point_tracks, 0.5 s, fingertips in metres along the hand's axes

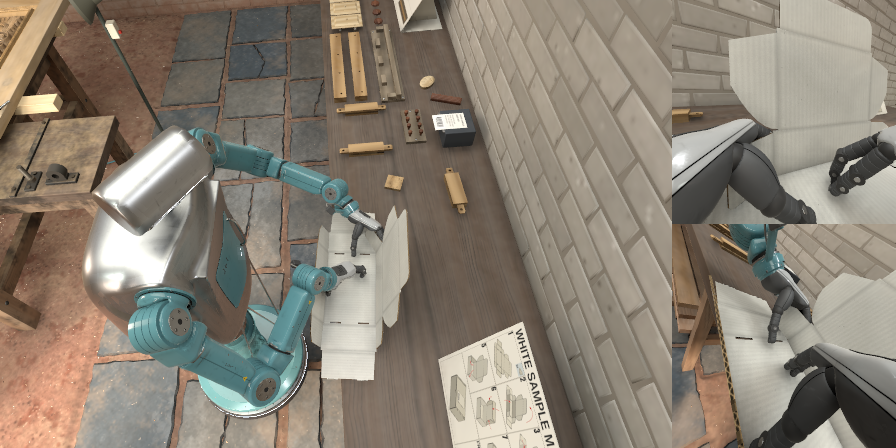R 25 178 1323, 8 51 86, 83 -51 23, 96, tips 15 -11 122, 21 106 124, 4 105 126. L 106 90 1358, 5 99 14, -98 2 19, 85, tips 15 4 124, 20 -96 126, 4 -97 125. Base. Camera 2058, -6 -55 -83
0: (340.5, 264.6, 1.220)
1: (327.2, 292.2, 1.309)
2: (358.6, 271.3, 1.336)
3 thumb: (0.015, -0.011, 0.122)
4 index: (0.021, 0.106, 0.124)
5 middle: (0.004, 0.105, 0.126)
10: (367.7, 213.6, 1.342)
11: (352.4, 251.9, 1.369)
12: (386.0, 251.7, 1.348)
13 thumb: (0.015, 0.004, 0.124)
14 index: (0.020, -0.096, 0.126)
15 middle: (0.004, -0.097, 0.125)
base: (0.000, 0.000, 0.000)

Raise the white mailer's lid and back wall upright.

0: (340.8, 266.4, 1.227)
1: (328.4, 293.2, 1.316)
2: (357.2, 274.1, 1.342)
3 thumb: (0.014, -0.007, 0.123)
5 middle: (0.005, 0.103, 0.126)
10: (366.6, 216.0, 1.338)
11: (352.1, 254.1, 1.371)
12: (385.6, 253.7, 1.348)
14 index: (0.022, -0.097, 0.126)
